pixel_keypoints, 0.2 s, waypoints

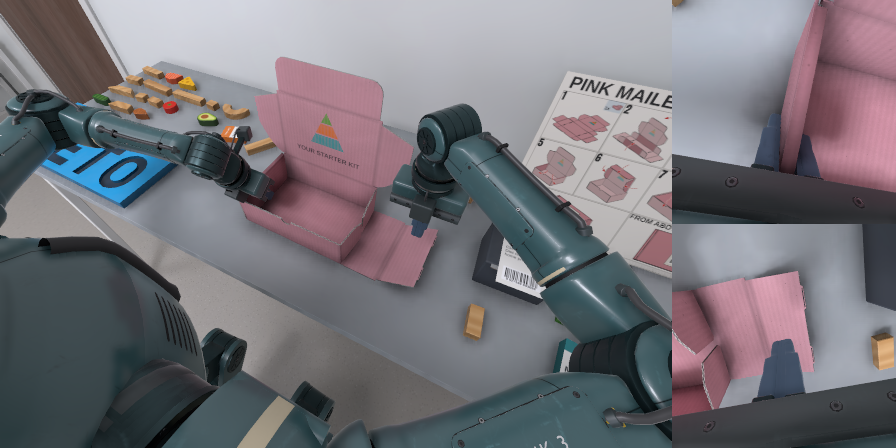R 150 9 551, 4 59 81, 88 36 -31, 0. L -166 -73 714, 24 19 95, 88 37 -30, 9. Base. Camera 1303, -1 -61 -80

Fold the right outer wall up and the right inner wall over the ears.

R620468522596529515606535515 L402431512433457513426452509 B500500500
